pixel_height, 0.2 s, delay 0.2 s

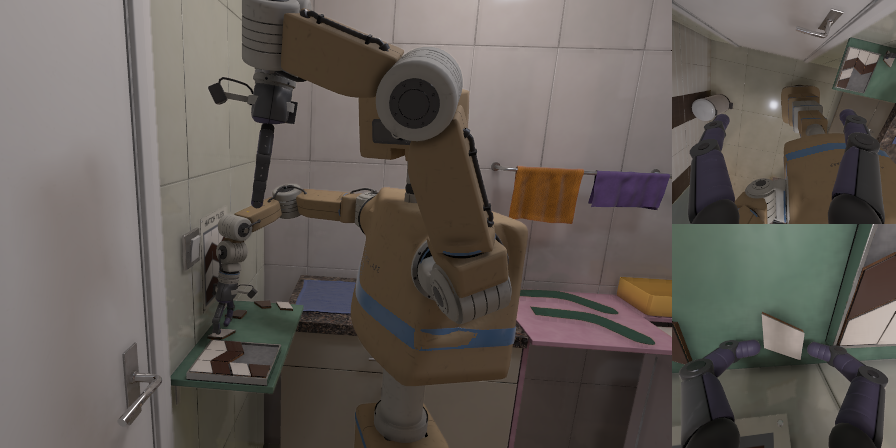R -312 586 1120, -11 99 -11, -8 -12 -99, 50, tips 0 -34 132, 0 33 133. L -111 91 610, -15 99 -3, -17 0 99, 126, tips 0 75 146, 0 -74 147. Base. Camera 604, 1 22 98, 100 -4 0

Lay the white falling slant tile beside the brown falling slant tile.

R221333004501500500500t500500500i500500500 L257188513 B500500500
